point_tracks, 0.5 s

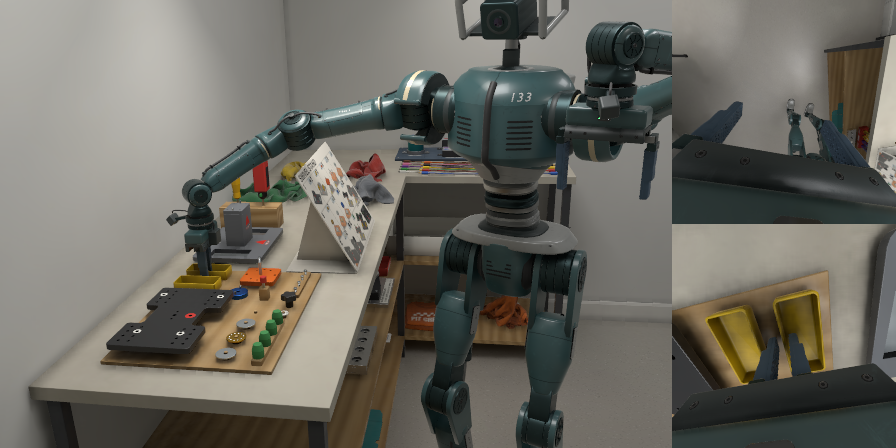R -334 120 1680, 4 95 32, 18 -33 93, 16. L 406 -59 996, 4 95 32, -81 -15 56, 110. Base. Camera 673, -4 -95 -32
0: (199.9, 225.8, 1.642)
1: (202.4, 272.6, 1.664)
2: (207.5, 267.2, 1.697)
10: (608.2, 105.6, 0.958)
11: (558.3, 179.6, 1.033)
12: (647.2, 189.9, 0.960)
base: (0.000, 0.000, 0.000)

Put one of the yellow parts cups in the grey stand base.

0: (199.9, 225.7, 1.642)
1: (203.6, 271.2, 1.672)
2: (206.5, 268.2, 1.690)
10: (608.3, 105.7, 0.958)
11: (558.4, 179.7, 1.033)
12: (647.3, 190.0, 0.960)
